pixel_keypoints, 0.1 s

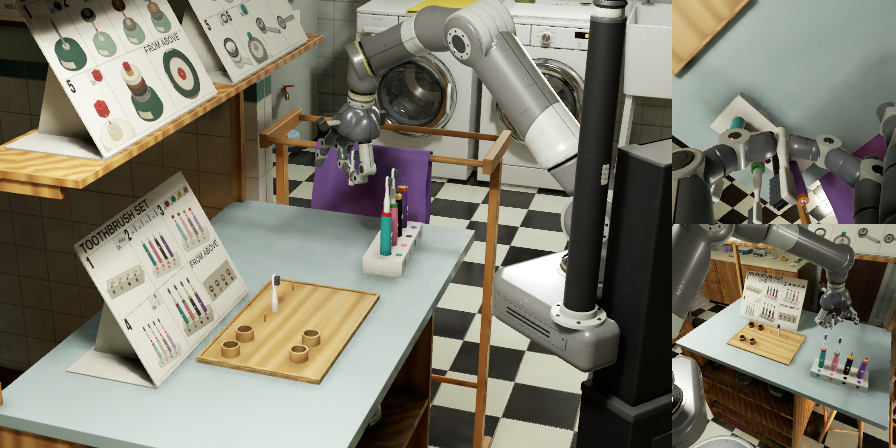R 33 -107 2363, -12 87 47, -45 -47 76, 7, tips 0 -18 158, 30 97 176, 0 12 159, -30 99 175. Camera 1867, 0 -92 -38

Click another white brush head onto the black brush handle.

R536335510531411510528406508t500508496i500500500m500488494r500500500
